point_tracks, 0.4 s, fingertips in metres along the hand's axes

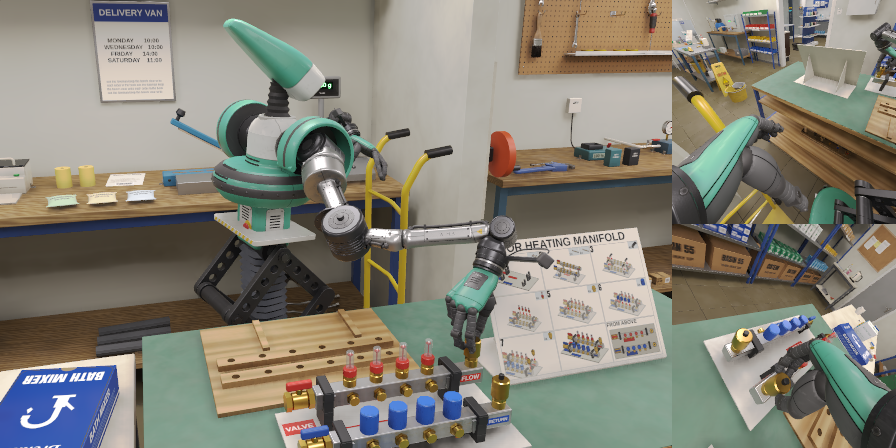R 264 227 1200, -2 95 31, -70 21 -68, 27, tips 7 24 124, 26 65 125, 6 66 125, -10 43 56, -22 42 51. L 85 -156 1952, -13 96 -23, -96 -6 27, 96, tips 15 12 123, 21 -106 124, 4 -106 125, -13 -107 122, -28 -104 102. Base. Camera 724, 1 -95 -31
0: (477.0, 283.1, 1.164)
1: (478.2, 336.3, 1.216)
2: (465.0, 344.5, 1.184)
3 thumb: (0.007, 0.024, 0.124)
4 index: (0.026, 0.065, 0.125)
5 middle: (0.006, 0.066, 0.125)
6 ring: (-0.010, 0.043, 0.056)
7 little: (-0.022, 0.042, 0.051)
10: (366.6, 137.8, 1.980)
11: (344.3, 172.5, 1.967)
12: (380.2, 174.1, 1.936)
13 thumb: (0.015, 0.012, 0.123)
14 index: (0.021, -0.106, 0.124)
15 middle: (0.004, -0.106, 0.125)
16 ring: (-0.013, -0.107, 0.122)
17 little: (-0.028, -0.104, 0.102)
base: (0.000, 0.000, 0.000)

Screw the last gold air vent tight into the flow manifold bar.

0: (475.6, 263.6, 1.153)
1: (479.2, 315.1, 1.218)
2: (461.5, 328.9, 1.162)
3 thumb: (0.014, 0.010, 0.124)
4 index: (0.024, 0.082, 0.125)
5 middle: (0.006, 0.084, 0.126)
6 ring: (-0.010, 0.041, 0.060)
7 little: (-0.021, 0.040, 0.056)
10: (366.6, 137.8, 1.980)
11: (344.2, 172.5, 1.967)
12: (380.1, 174.1, 1.936)
